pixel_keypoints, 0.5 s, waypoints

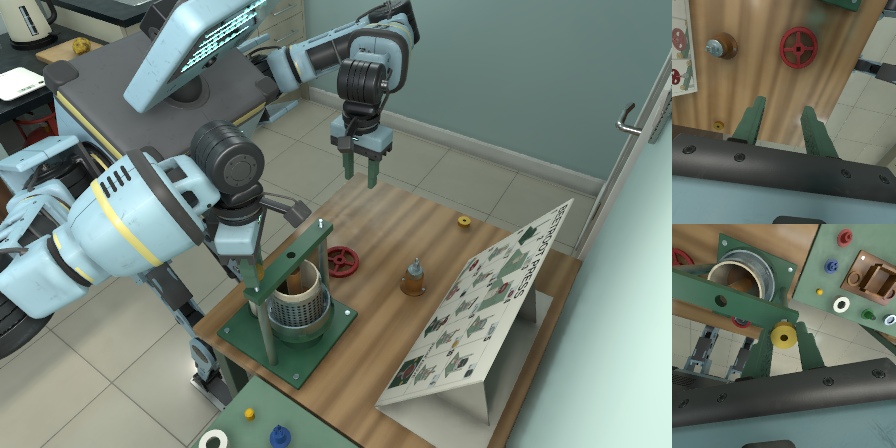R -125 70 702, 3 73 69, -3 69 -73, 28. L 50 -95 941, 3 72 69, -83 -38 42, 44. Base. Camera 1578, -3 -72 -69

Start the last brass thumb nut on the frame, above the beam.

R407496524421573507418588536 L524353500 B500500500
